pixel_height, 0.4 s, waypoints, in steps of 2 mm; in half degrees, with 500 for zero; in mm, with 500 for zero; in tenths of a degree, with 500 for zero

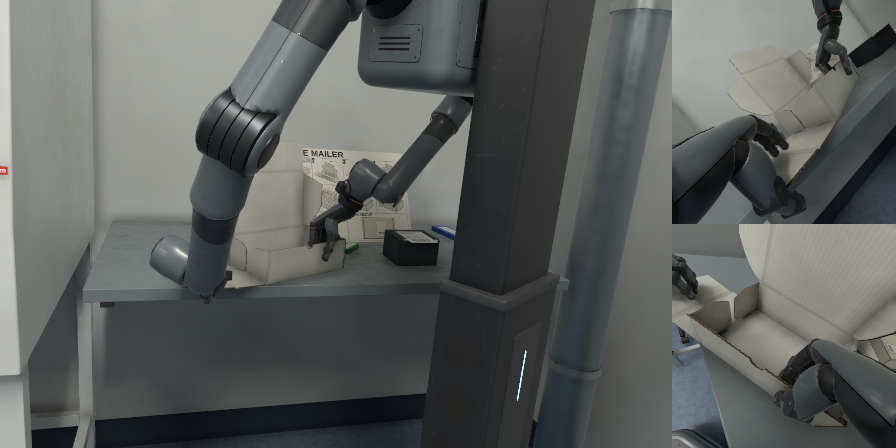R -1 379 1298, 1 94 -33, -76 22 62, 0, tips 17 40 122, 24 54 122, 6 54 122, -13 52 120. L -236 407 1125, 2 85 53, -3 53 -85, 63, tips 17 -6 124, 27 -85 124, 6 -86 124, -16 -86 121. Base. Camera 1224, 2 22 97, 100 -8 0

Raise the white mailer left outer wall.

R324260417499500498500t503525488i499488495m500496499r500498499 L216253439499516500499t499499500i500500500m500500500r500499500 B500500500
